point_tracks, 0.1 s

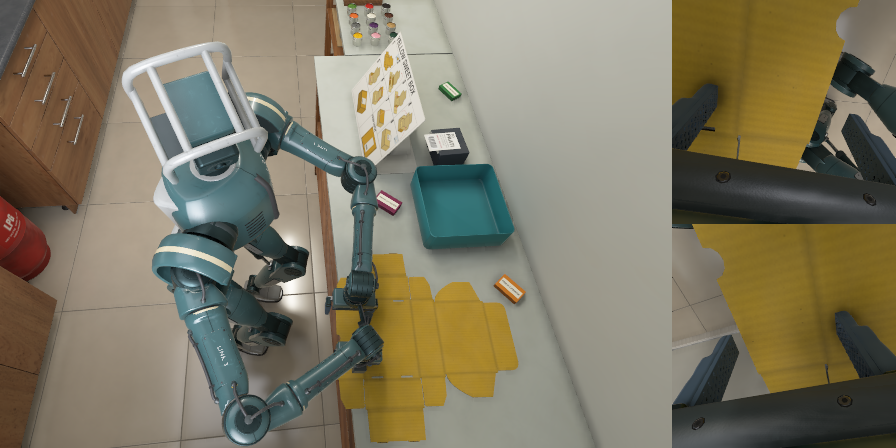R 45 372 1085, -12 50 86, 99 5 11, 86. L 35 250 1153, -12 50 86, -99 -5 -11, 110. Base. Camera 1142, 6 -49 -87
0: (359.3, 350.1, 0.982)
1: (332.1, 360.0, 1.079)
2: (370.7, 360.6, 1.091)
10: (354.0, 295.6, 1.050)
11: (324.7, 309.1, 1.145)
12: (369.3, 310.5, 1.160)
base: (0.000, 0.000, 0.000)

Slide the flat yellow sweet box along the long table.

0: (355.4, 337.7, 1.002)
1: (327.8, 347.7, 1.098)
2: (365.6, 349.7, 1.111)
10: (352.8, 285.2, 1.067)
11: (323.3, 298.2, 1.163)
12: (367.1, 301.4, 1.177)
